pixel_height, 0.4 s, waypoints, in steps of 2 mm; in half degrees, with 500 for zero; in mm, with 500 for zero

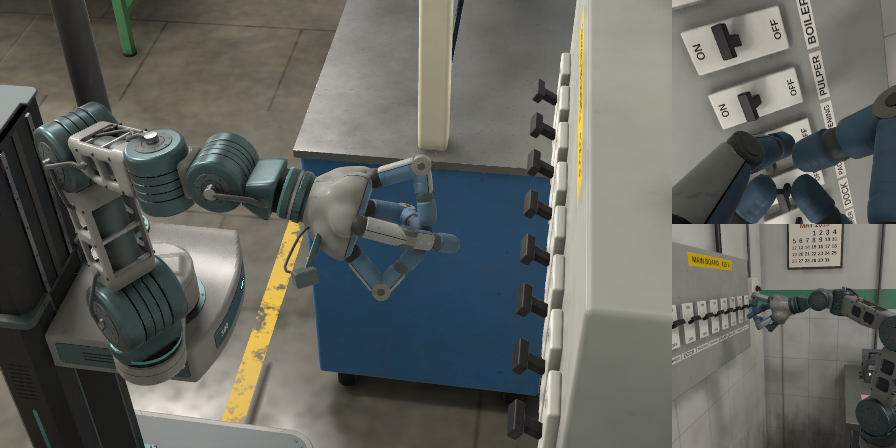R 84 756 817, 94 24 -23, 9 48 87, 2, tips 0 0 158, 21 0 124, 0 21 125, -21 0 124. Camera 2083, -3 66 75, 100 5 0

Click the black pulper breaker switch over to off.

R442219692472510480501t500499500i500500500m500500500r500500500
